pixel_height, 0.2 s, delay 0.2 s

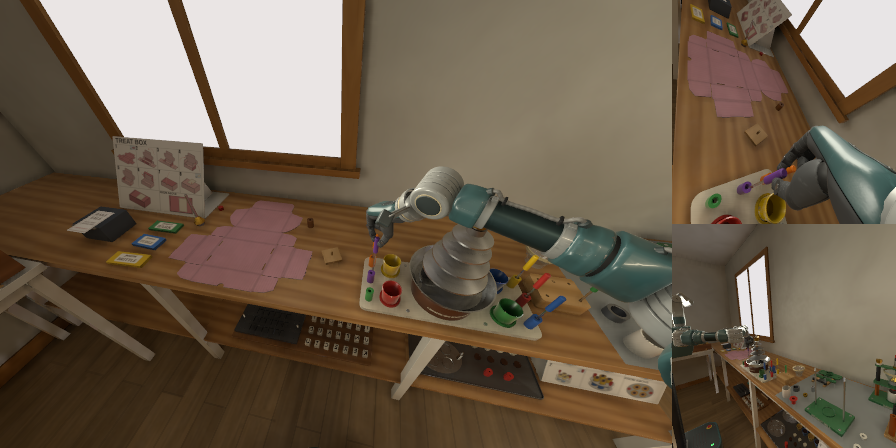R 106 413 410, 0 100 0, -55 0 83, 2, tips 15 33 124, 16 56 125, 7 45 62, -10 43 56, -22 42 51. Base. Camera 604, 0 66 75, 100 0 0

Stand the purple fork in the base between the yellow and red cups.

R375244168501500502498t501511497i502490497m500500500r500500500l501499501 B500500500
